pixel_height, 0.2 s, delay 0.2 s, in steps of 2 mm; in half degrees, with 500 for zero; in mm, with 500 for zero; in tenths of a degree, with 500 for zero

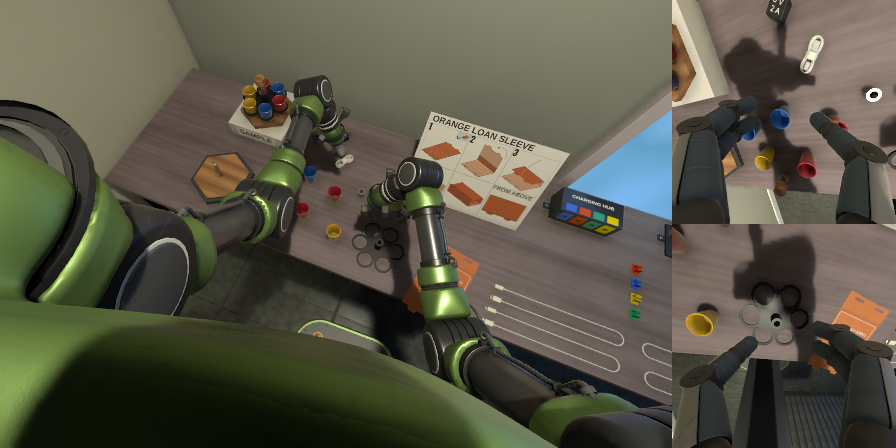R 139 814 367, 14 99 1, 99 -14 -10, 57, tips 0 -38 146, 12 37 146, -12 37 146. L -29 823 614, -11 96 27, 73 26 -63, 57, tips 0 37 146, 12 -36 147, -12 -36 147. Base. Camera 1815, 0 92 39, 100 0 0

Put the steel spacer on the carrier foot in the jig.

R384224506500522507501t500501499i500501500m500501500 L357163495480481491501t500500501i500500500m500500500
